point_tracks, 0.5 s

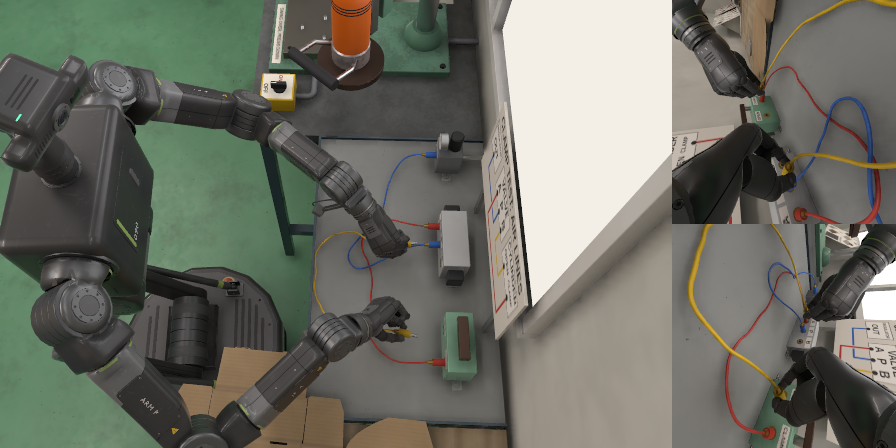R 139 228 1284, 67 52 53, 26 -83 49, 4, tips 15 32 124, 16 58 125, 7 45 63, -10 43 56, -22 42 51. L 150 47 1371, 69 17 70, -14 -92 36, 4, tips 15 -33 124, 16 -58 126, 7 -45 63, -10 -43 56, -22 -41 51. Base. Camera 1326, -1 -44 -90
0: (363.7, 304.5, 1.220)
1: (398.8, 334.8, 1.278)
2: (401.1, 324.4, 1.290)
3: (0.015, 0.032, 0.124)
4: (0.016, 0.058, 0.125)
5: (0.007, 0.045, 0.063)
6: (-0.010, 0.043, 0.056)
7: (-0.022, 0.042, 0.051)
10: (366.2, 235.7, 1.287)
11: (399.5, 238.8, 1.376)
12: (401.4, 248.6, 1.367)
13: (0.015, -0.033, 0.124)
14: (0.016, -0.058, 0.126)
15: (0.007, -0.045, 0.063)
16: (-0.010, -0.043, 0.056)
17: (-0.022, -0.041, 0.051)
base: (0.000, 0.000, 0.000)

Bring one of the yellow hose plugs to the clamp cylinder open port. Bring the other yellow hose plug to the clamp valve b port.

0: (385.3, 313.3, 1.233)
1: (421.5, 331.7, 1.303)
2: (420.6, 323.0, 1.313)
3: (0.016, 0.045, 0.120)
4: (0.018, 0.045, 0.121)
6: (-0.011, 0.044, 0.056)
7: (-0.021, 0.042, 0.051)
10: (385.1, 245.6, 1.300)
11: (419.5, 257.3, 1.380)
12: (418.9, 265.6, 1.373)
13: (0.017, -0.047, 0.120)
14: (0.018, -0.044, 0.121)
15: (0.006, -0.045, 0.063)
16: (-0.011, -0.042, 0.056)
17: (-0.021, -0.041, 0.051)
